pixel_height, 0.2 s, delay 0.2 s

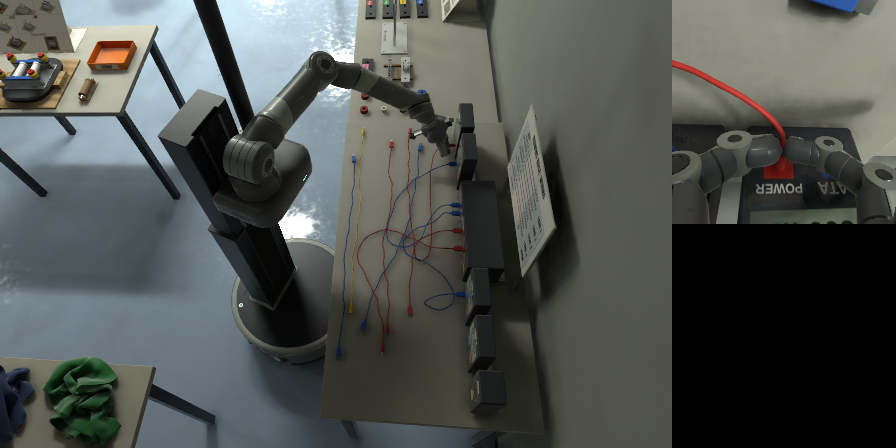R 321 1465 1214, 47 88 6, 2 -7 100, 0, tips 0 -14 157, 30 114 166, 0 9 159, -30 115 165. Base. Camera 1507, -7 86 51, 100 8 0

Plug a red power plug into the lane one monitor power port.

R446144044500500499500t500518490i500489507m500474482r500487508 B500500500
